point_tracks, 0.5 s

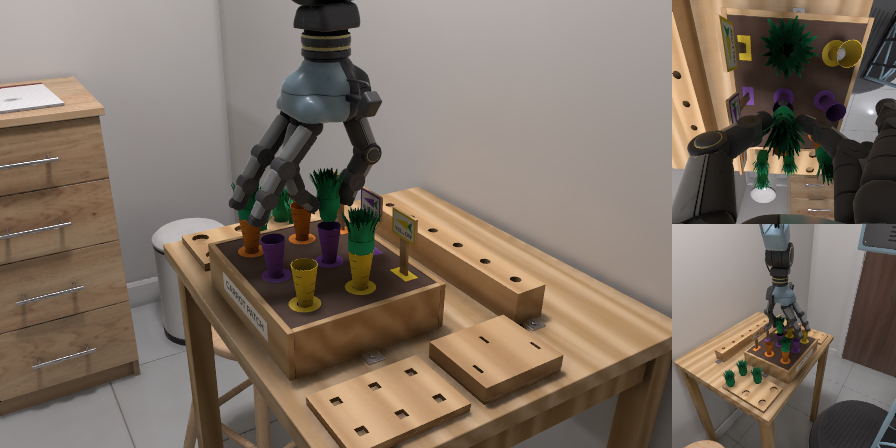R -10 -40 825, 1 91 41, -87 21 -45, 27, tips 0 -27 176, 30 113 166, 0 24 177, -30 113 166. Camera 472, 0 -91 -42
0: (325.9, 102.2, 0.776)
1: (342.4, 189.2, 0.836)
2: (311.3, 196.0, 0.815)
3: (0.000, -0.027, 0.176)
4: (0.030, 0.113, 0.166)
5: (0.000, 0.024, 0.177)
6: (-0.030, 0.113, 0.166)

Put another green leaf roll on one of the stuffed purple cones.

0: (326.3, 122.7, 0.788)
1: (342.0, 207.0, 0.848)
2: (312.5, 213.9, 0.827)
6: (-0.030, 0.114, 0.166)
